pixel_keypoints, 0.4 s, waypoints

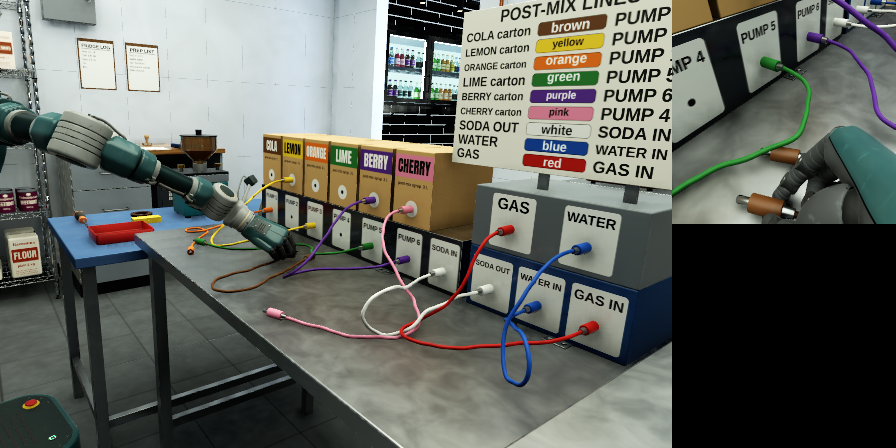R -125 75 1250, 32 64 70, 84 14 -52, 2, tips 16 34 124, 16 59 126, 7 43 69, -10 40 61, -20 39 55. Base. Camera 1195, 3 -97 -23

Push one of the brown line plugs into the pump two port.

R432494500449538498453539501t502525490i504473488m500500495r500501496l500501497 B500500500
